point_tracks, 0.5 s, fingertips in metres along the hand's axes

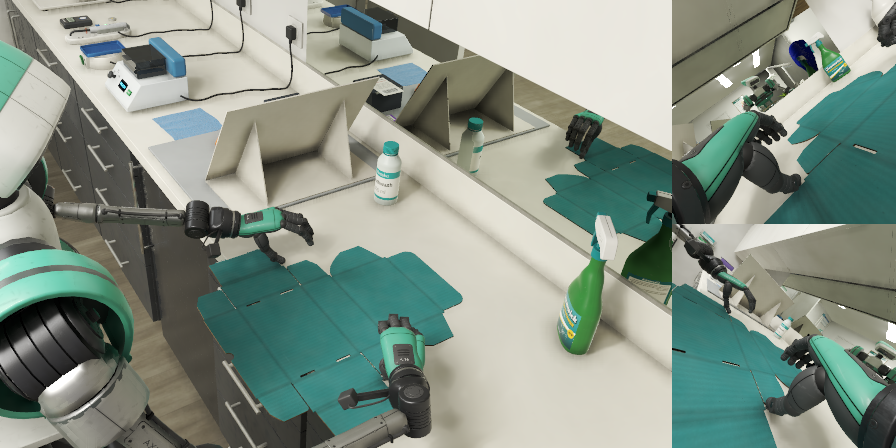R 92 235 1265, -7 25 96, -1 -97 25, 63, tips 16 8 125, 21 85 125, 4 85 125, -12 86 122, -27 88 109. L -91 56 1504, 59 59 55, -79 56 25, 63, tips 14 -7 124, 21 -85 126, 4 -86 125, -12 -86 122, -28 -88 109. Base. Camera 956, 5 -82 -58
0: (394.7, 345.0, 1.149)
1: (385.6, 373.3, 1.255)
2: (384.2, 327.8, 1.276)
3 thumb: (0.016, 0.008, 0.125)
4 index: (0.021, 0.085, 0.125)
5 middle: (0.004, 0.085, 0.125)
6 ring: (-0.012, 0.086, 0.122)
7 little: (-0.027, 0.088, 0.109)
10: (257.8, 215.7, 1.438)
11: (279.0, 258.7, 1.514)
12: (308.3, 237.8, 1.494)
13 thumb: (0.014, -0.007, 0.124)
14 index: (0.021, -0.085, 0.126)
15 middle: (0.004, -0.086, 0.125)
16 ring: (-0.012, -0.086, 0.122)
17 little: (-0.028, -0.088, 0.109)
base: (0.000, 0.000, 0.000)

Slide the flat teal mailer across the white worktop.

0: (409.1, 343.2, 1.143)
1: (398.1, 372.3, 1.248)
2: (396.4, 324.9, 1.269)
3 thumb: (0.018, 0.005, 0.124)
7 little: (-0.028, 0.090, 0.109)
10: (253.1, 210.0, 1.410)
11: (275.9, 253.0, 1.485)
12: (301.7, 236.5, 1.465)
13 thumb: (0.015, -0.017, 0.125)
14 index: (0.021, -0.081, 0.126)
15 middle: (0.004, -0.081, 0.125)
16 ring: (-0.012, -0.081, 0.122)
17 little: (-0.028, -0.081, 0.109)
